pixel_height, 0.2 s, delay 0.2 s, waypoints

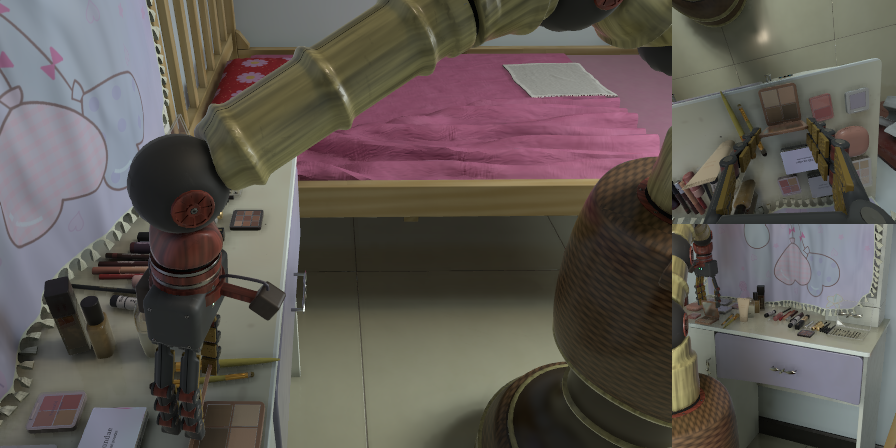R -157 528 399, -9 100 1, -17 -1 -99, 72. Camera 607, 0 59 80, 100 0 0

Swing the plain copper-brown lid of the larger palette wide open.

R190390076500500489490
